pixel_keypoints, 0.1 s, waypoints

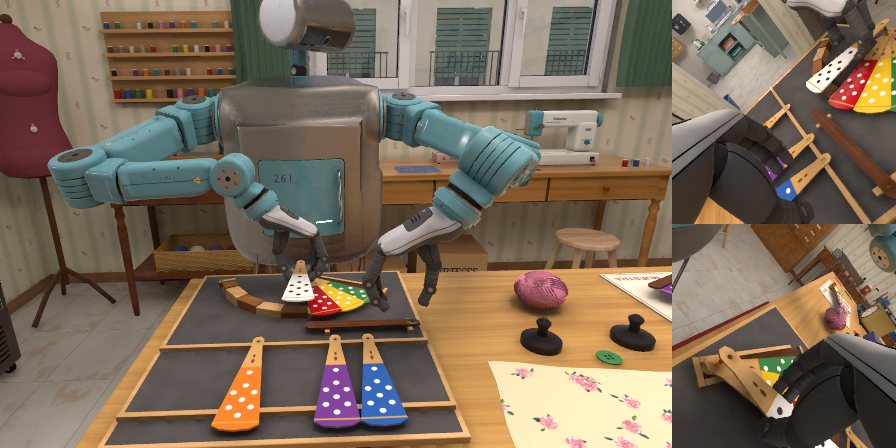R -68 93 795, 5 98 21, 99 -7 12, 27, tips 16 25 124, 21 67 126, 4 67 126. L 96 105 595, 1 95 31, 100 -2 2, 43, tips 15 -18 124, 21 -76 125, 4 -75 125. Base. Camera 385, -1 -95 -30

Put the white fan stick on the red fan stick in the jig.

R459480502455573505473571502t500510498i500496499m499495498 L569488500588607501542609500t500500500i500499500m500500499 B500500500
